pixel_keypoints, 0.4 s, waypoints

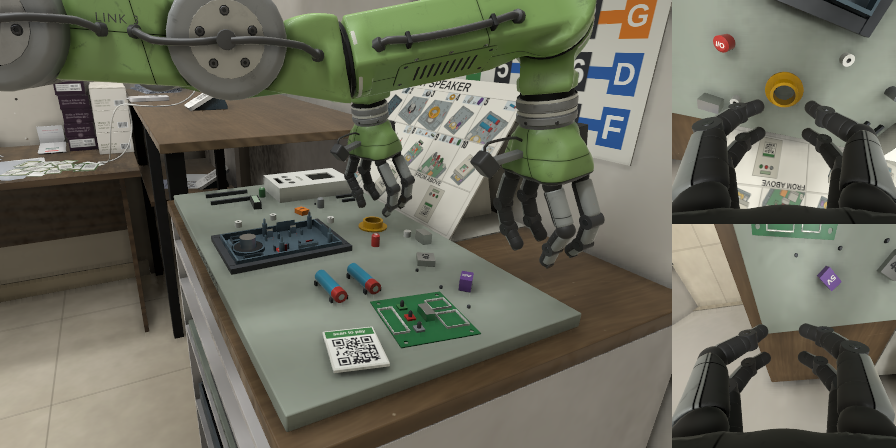R 252 22 549, 18 89 42, -35 -35 87, 34, tips 18 -25 147, 18 25 147, -18 25 147, -18 -25 147. L 80 -42 815, 15 86 49, -66 -28 70, 45, tips 18 30 147, 18 -30 146, -18 -31 147, -18 31 147. Base. Camera 1184, 1 -93 -36

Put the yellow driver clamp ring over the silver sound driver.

R707386501724541497688514504i500500500m500500500r500500500 L535382504529468507558483503t500500500i500500500m500501500r500500500 B500500500
